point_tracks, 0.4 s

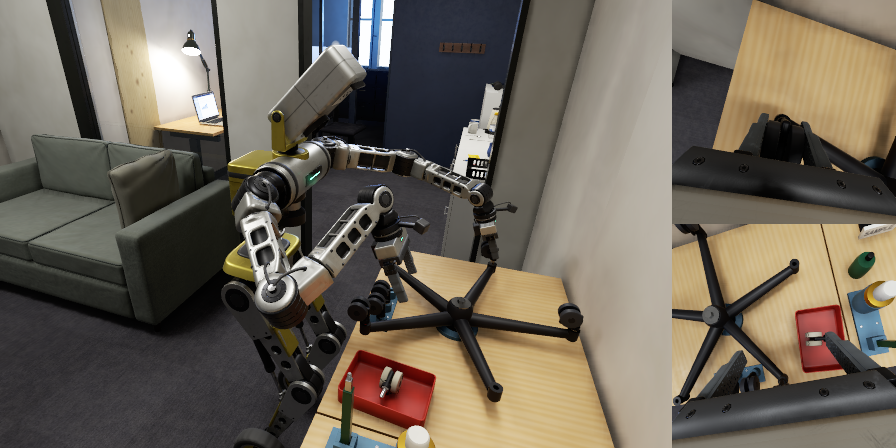R 162 133 898, 37 89 27, -33 40 -85, 110. L 529 92 1312, 34 89 31, -28 41 -87, 43. Base. Camera 767, 3 -90 -44
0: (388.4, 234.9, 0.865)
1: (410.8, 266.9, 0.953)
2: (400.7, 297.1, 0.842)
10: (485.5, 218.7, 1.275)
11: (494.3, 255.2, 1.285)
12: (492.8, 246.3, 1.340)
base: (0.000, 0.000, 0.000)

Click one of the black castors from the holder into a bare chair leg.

0: (388.5, 234.9, 0.865)
1: (410.9, 266.9, 0.953)
2: (400.8, 297.1, 0.842)
10: (485.2, 219.4, 1.277)
11: (493.8, 255.1, 1.292)
12: (492.6, 247.6, 1.337)
